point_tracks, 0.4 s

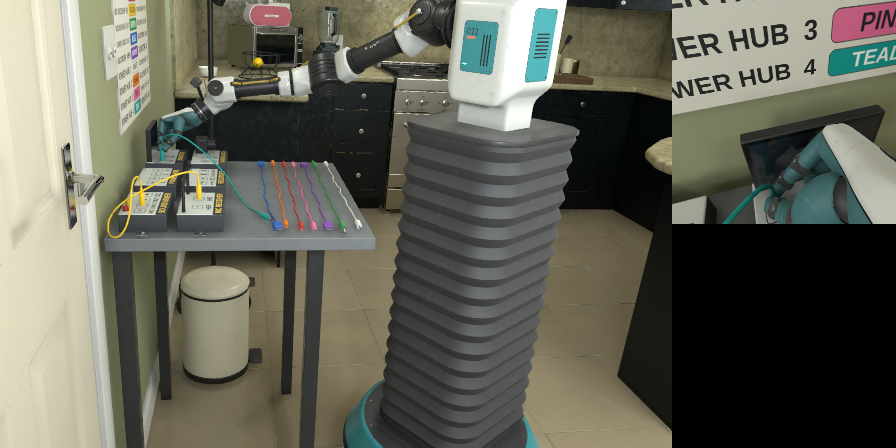R -487 -216 1706, -29 91 -30, -92 -18 34, 0, tips 18 36 124, 17 51 126, 6 45 63, -10 43 56, -22 42 51. Base. Camera 1338, 6 -94 -34
0: (177.3, 109.7, 1.742)
1: (164.6, 146.6, 1.702)
2: (158.7, 145.6, 1.709)
3: (0.018, 0.036, 0.124)
4: (0.017, 0.051, 0.126)
5: (0.006, 0.045, 0.063)
6: (-0.010, 0.043, 0.056)
7: (-0.022, 0.042, 0.051)
base: (0.000, 0.000, 0.000)

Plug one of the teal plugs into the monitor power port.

0: (178.5, 116.5, 1.746)
1: (166.7, 153.9, 1.708)
2: (160.8, 153.0, 1.715)
3: (0.016, 0.045, 0.122)
4: (0.018, 0.043, 0.123)
5: (0.006, 0.044, 0.067)
6: (-0.010, 0.042, 0.059)
7: (-0.021, 0.041, 0.054)
